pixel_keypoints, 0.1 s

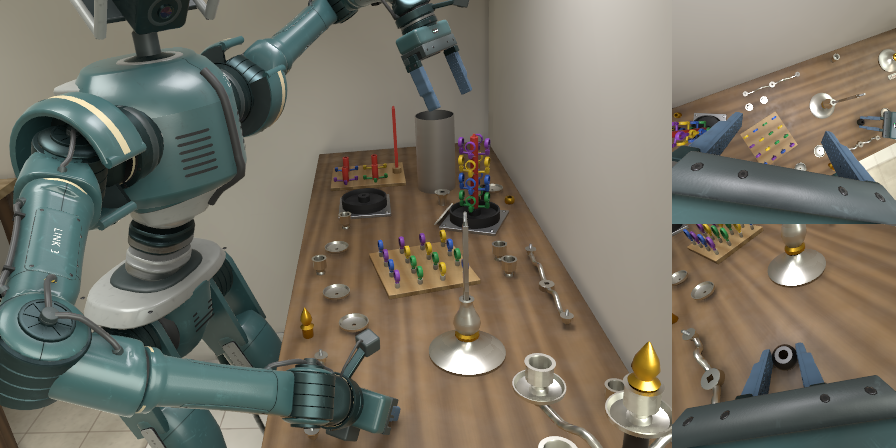R 63 266 902, 46 31 83, 84 14 -52, 33. L 196 -225 1087, 42 90 13, -59 39 -71, 110. Base. Camera 1439, -10 -91 -41

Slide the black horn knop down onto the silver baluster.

R505749495537757486548763505 L583210500 B500500500
